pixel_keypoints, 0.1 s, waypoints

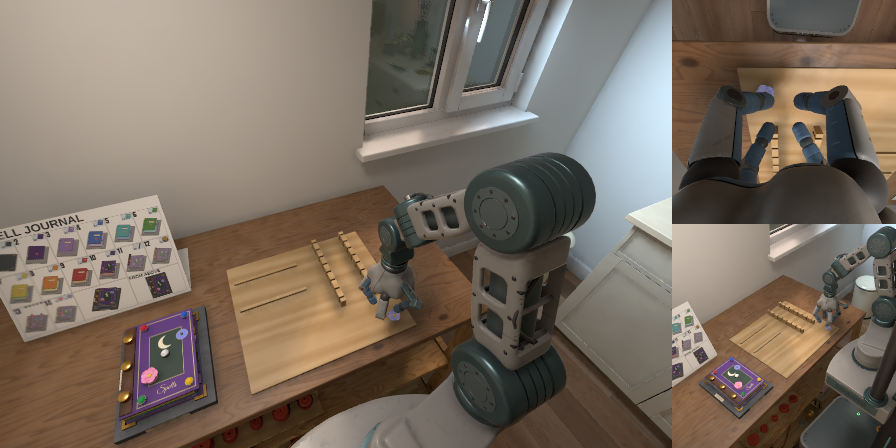R 128 205 796, -1 73 69, -93 -26 27, 43, tips 0 -31 158, 31 0 157, 0 31 157, -31 0 157. Base. Camera 794, 0 -73 -69

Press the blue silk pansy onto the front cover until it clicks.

R563584546568629542546618542t500501500i500500500m500499500r500500500 B500500500
